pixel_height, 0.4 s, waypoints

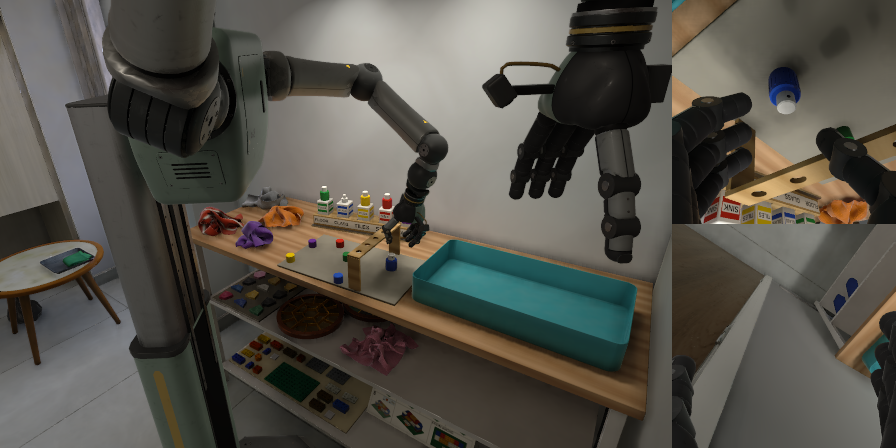R 227 159 369, 0 100 0, 0 0 100, 126, tips 0 -75 145, 23 74 147, 0 74 147, -23 74 147. L 167 542 1084, -20 94 28, -95 -11 -31, 46, tips 0 33 144, 23 -31 146, 0 -31 147, -23 -31 147. Base. Camera 670, -2 41 91, 100 5 0

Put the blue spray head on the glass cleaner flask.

R570207511 L399238126501498498501t500500500i500501500m500500500r500500500 B500500500
